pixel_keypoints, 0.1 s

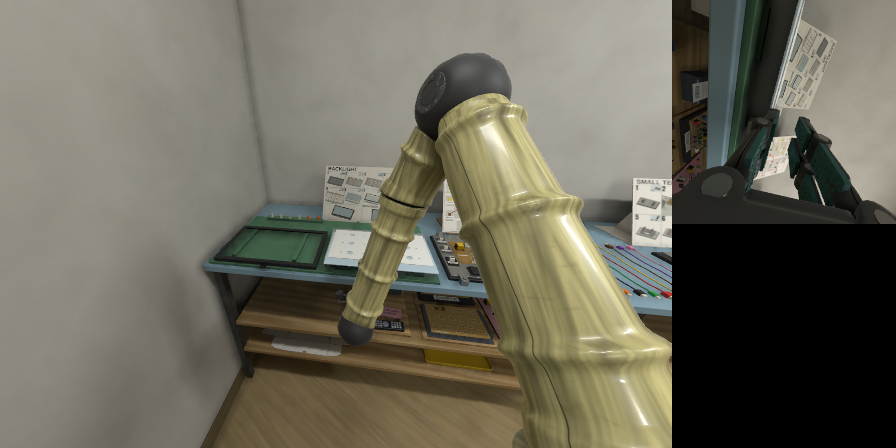R 111 146 732, 28 -42 86, 0 -90 -44, 24. Base. Head -8 27. Camera 545, 0 -89 -46

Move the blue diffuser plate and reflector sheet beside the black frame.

R544606493548575494549559494
